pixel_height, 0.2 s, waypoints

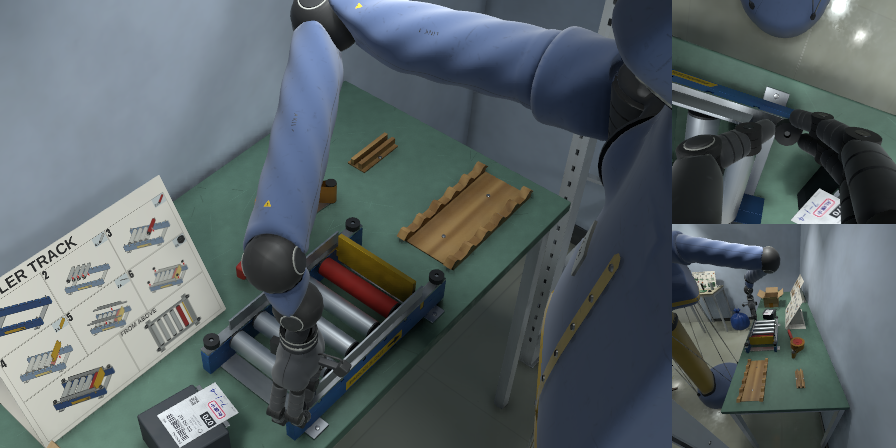R -50 1371 905, 0 100 1, -44 1 -90, 20, tips 0 -22 175, 15 15 177, -15 27 179. Base. Camera 1460, 0 72 70, 100 -1 0

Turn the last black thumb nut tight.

R298401089500500501518t500489502i500516501m500502500 B500500500
